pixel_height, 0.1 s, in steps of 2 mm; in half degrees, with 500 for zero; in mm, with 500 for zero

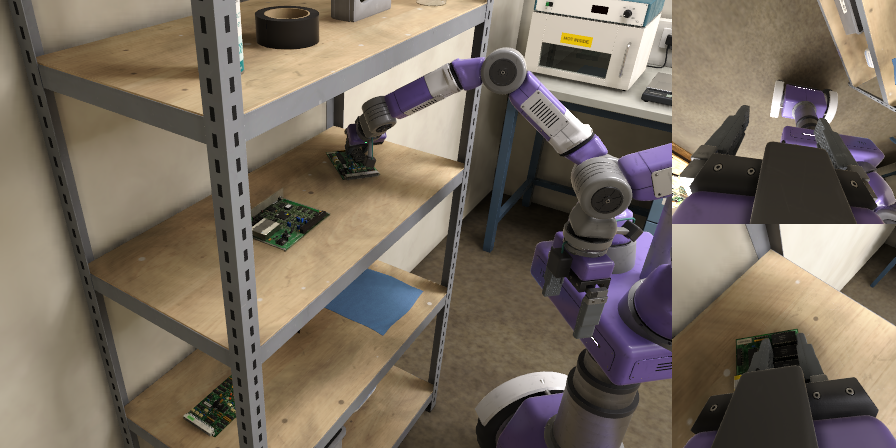R 65 716 1525, -20 71 68, 96 0 28, 36. L 382 640 765, 0 100 0, -18 0 98, 94. Camera 1687, 1 53 85, 100 -1 0

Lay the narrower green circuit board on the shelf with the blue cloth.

R355147486500500500465 L566308523
